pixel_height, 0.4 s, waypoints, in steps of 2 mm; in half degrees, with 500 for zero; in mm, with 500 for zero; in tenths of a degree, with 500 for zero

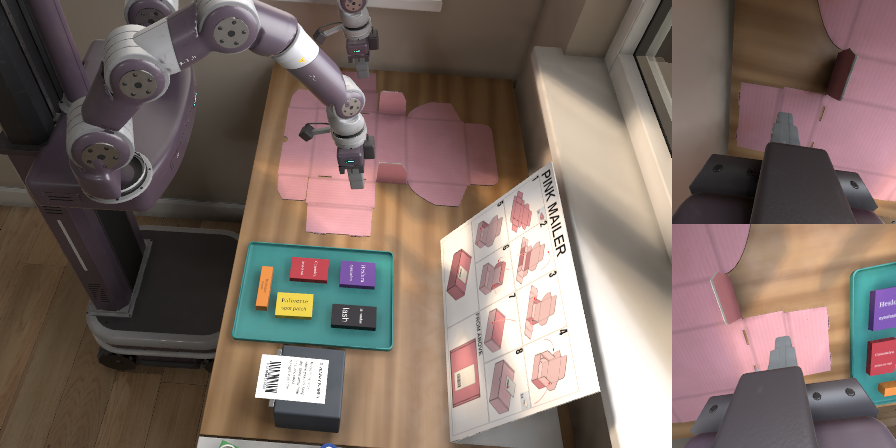R 78 952 827, 17 98 -6, -6 -5 -100, 0. L 101 953 1187, 18 98 5, -6 6 -100, 0. Base. Camera 1766, 3 80 60, 100 -4 0

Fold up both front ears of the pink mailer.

R307188401491501508501 L322068401510500507500 B500500500
